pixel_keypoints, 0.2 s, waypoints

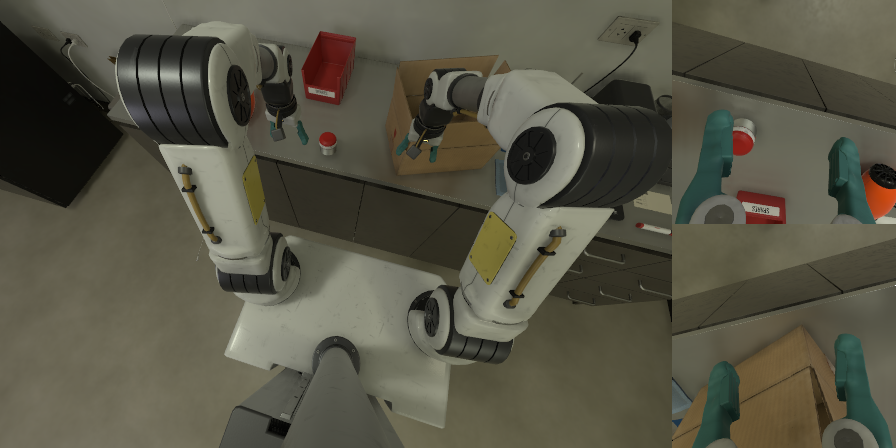R 209 -184 658, 0 38 92, -97 -24 10, 72. L -124 -234 668, 0 38 92, -96 -25 10, 72. Camera 1609, 0 -38 -92

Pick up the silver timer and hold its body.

R581343519587391523552393514 L443310500436362500469373500
